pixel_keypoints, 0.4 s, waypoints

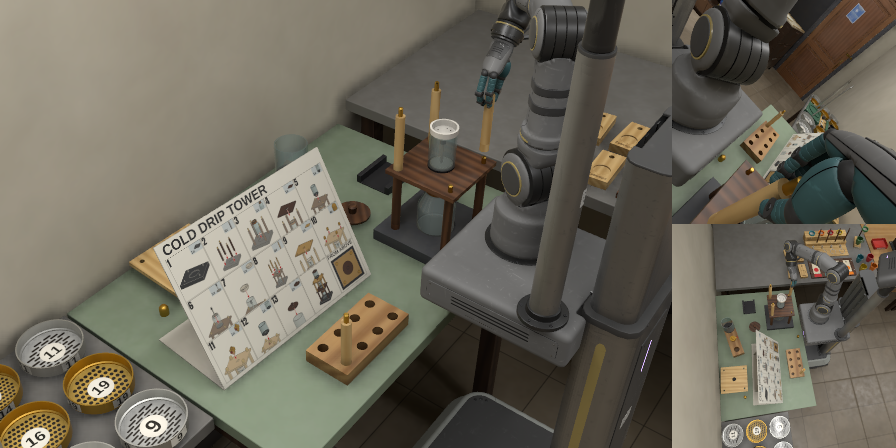R 310 -249 1699, -4 80 60, -61 46 -65, 14, tips 13 26 105, 17 52 106, 3 52 106. Base. Camera 1237, -1 -77 -63

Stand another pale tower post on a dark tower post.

R664236511658316508652321514t500508498i500494498m500499500 B500500500
